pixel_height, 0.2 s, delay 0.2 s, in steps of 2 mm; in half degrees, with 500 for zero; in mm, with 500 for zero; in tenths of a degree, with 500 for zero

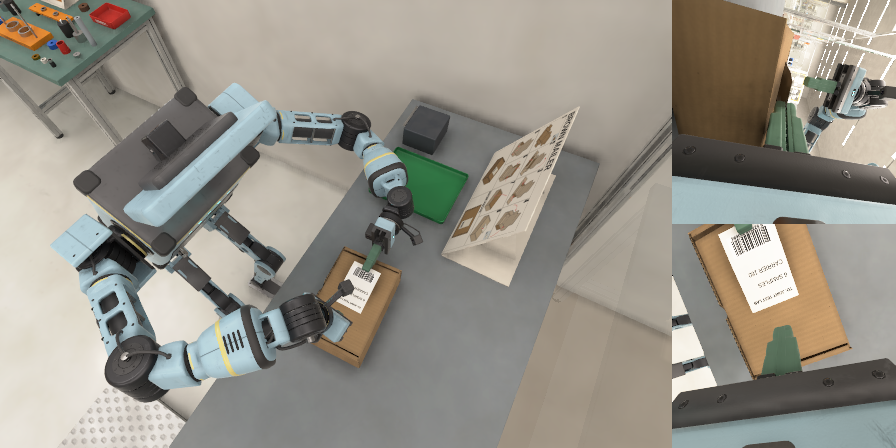R -63 906 298, 24 92 31, 79 0 -61, 0. L 12 952 439, -47 8 -88, -4 -100 -8, 0. Base. Camera 1864, -6 86 51, 100 7 0

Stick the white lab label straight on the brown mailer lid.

R343303473500501500501 L366266456500500500501 B500500500
